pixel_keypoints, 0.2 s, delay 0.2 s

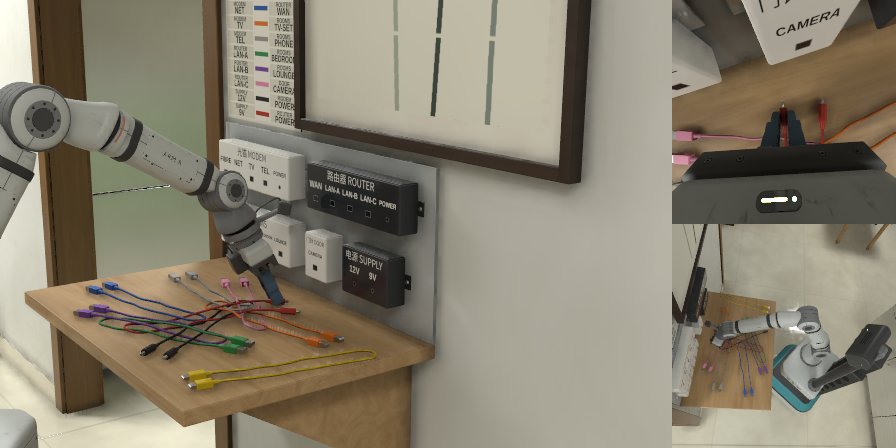R -112 132 1799, 39 85 36, 38 21 -90, 10. Base. Camera 564, 0 -97 -23

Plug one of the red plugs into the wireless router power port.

R408473483435555482439558487 B500500500
